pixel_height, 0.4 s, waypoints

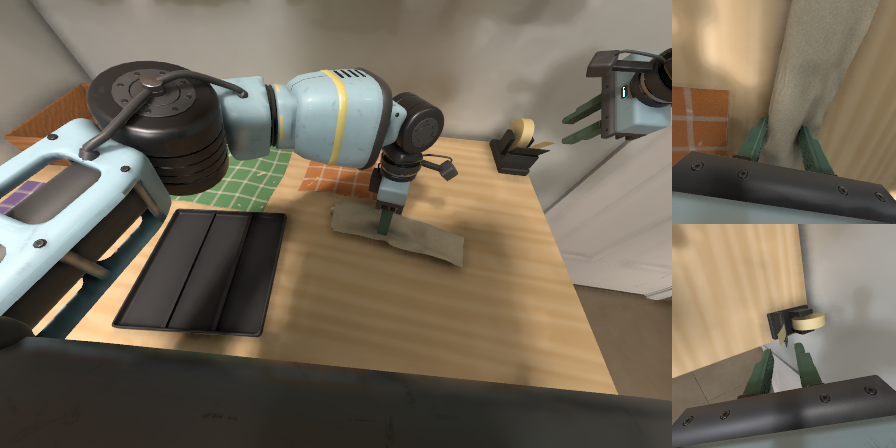R 450 267 408, 4 87 50, 10 -50 86, 30. L 105 413 297, -4 99 -16, -30 -17 -94, 44. Base. Head 5 55. Camera 432, 0 82 57, 100 0 0

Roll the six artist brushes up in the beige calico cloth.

R572128165500500501500 L385217018498500501494 B500500500
